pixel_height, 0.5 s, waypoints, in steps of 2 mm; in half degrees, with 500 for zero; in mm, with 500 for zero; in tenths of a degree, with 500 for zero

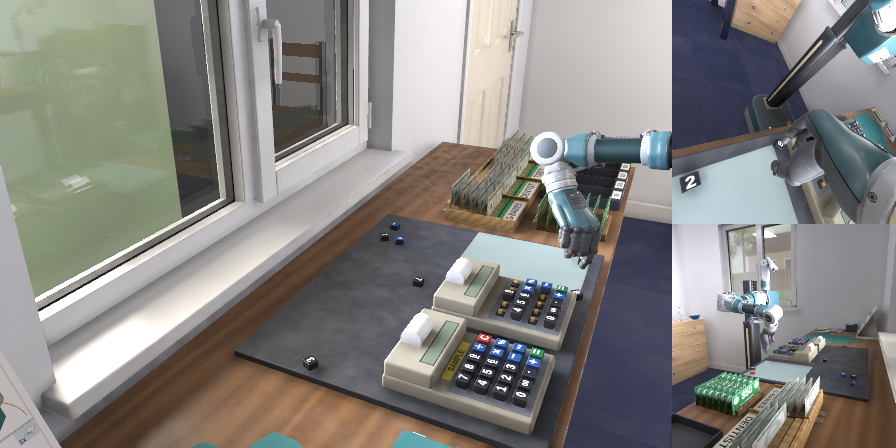R 479 578 1086, 0 100 -1, 28 -1 -96, 17, tips 15 24 124, 15 69 125, 7 43 74, -10 40 66, -22 39 60. Base. Camera 1413, -1 42 91, 100 1 0

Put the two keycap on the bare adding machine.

R584246406501569500499t500500500i500500500m500500500r500500499l501500500 B500500500
